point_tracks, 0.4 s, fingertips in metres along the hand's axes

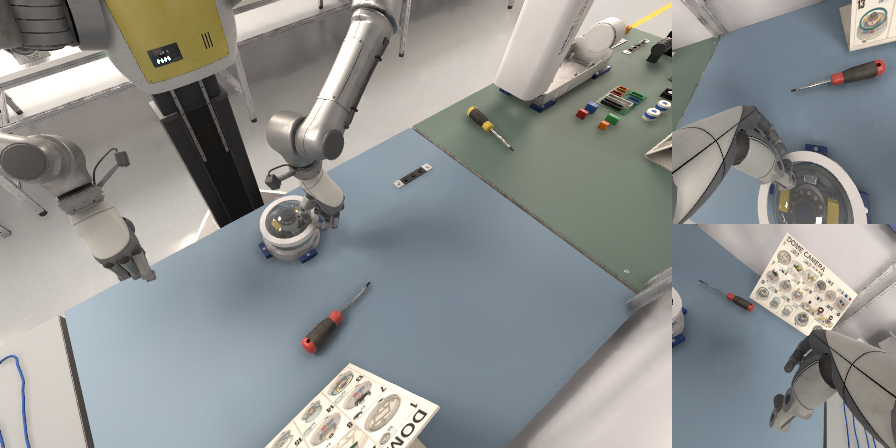R -366 79 656, 4 58 81, 59 64 -49, 23, tips 15 23 122, 17 78 124, 7 47 80, -11 43 71. L -54 -1 777, -34 51 79, -90 -41 -12, 0, tips 18 -39 123, 19 -64 124, 7 -48 68, -11 -47 60. Base. Camera 705, -4 -59 -81
0: (110.3, 228.4, 0.559)
1: (142.8, 256.1, 0.667)
2: (149.8, 271.7, 0.646)
3 thumb: (0.015, 0.023, 0.122)
4 index: (0.017, 0.078, 0.124)
5 middle: (0.007, 0.047, 0.080)
6 ring: (-0.011, 0.043, 0.071)
10: (328.4, 191.9, 0.682)
11: (307.6, 220.7, 0.776)
12: (315.6, 224.3, 0.778)
13 thumb: (0.018, -0.039, 0.123)
14 index: (0.019, -0.064, 0.124)
15 middle: (0.007, -0.048, 0.068)
16 ring: (-0.011, -0.047, 0.060)
base: (0.000, 0.000, 0.000)

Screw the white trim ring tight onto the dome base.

0: (110.4, 228.3, 0.559)
1: (142.8, 256.0, 0.667)
2: (149.8, 271.7, 0.646)
10: (328.5, 191.8, 0.682)
11: (306.8, 220.2, 0.775)
12: (316.5, 224.6, 0.778)
13 thumb: (0.017, -0.036, 0.123)
14 index: (0.018, -0.065, 0.124)
15 middle: (0.007, -0.047, 0.076)
16 ring: (-0.011, -0.044, 0.067)
